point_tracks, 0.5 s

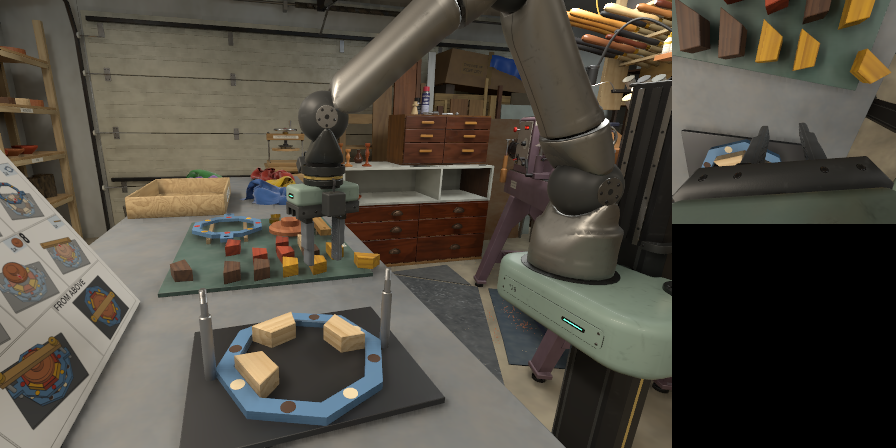R -22 52 597, -1 96 27, 86 -12 49, 42. Base. Camera 293, 1 -96 -27
0: (322.3, 183.5, 0.565)
1: (305.6, 257.0, 0.582)
2: (337.8, 250.8, 0.612)
base: (0.000, 0.000, 0.000)

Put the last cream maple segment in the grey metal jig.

0: (310.0, 169.6, 0.694)
1: (296.0, 229.4, 0.716)
2: (324.7, 226.5, 0.737)
